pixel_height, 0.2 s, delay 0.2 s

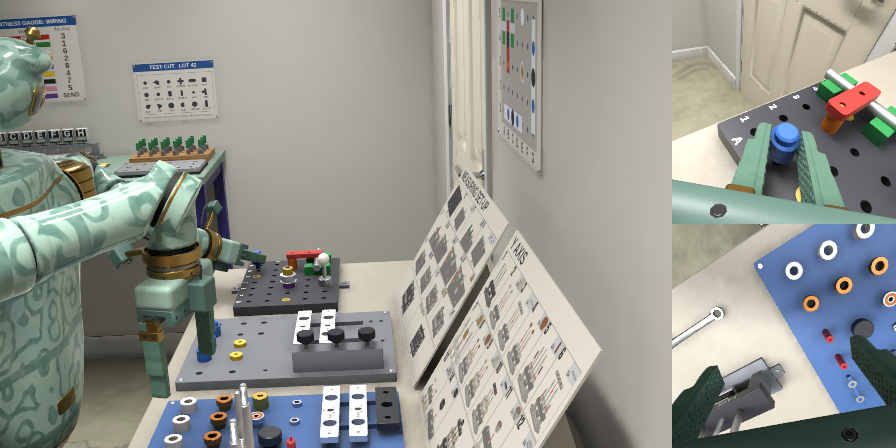R -211 432 946, -1 100 0, 30 0 95, 110. L -211 562 1777, 65 42 63, 69 1 -72, 24. Base. Camera 599, -2 27 96, 100 6 0

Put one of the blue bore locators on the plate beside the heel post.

R184364167 L255258032500504500476 B500500500
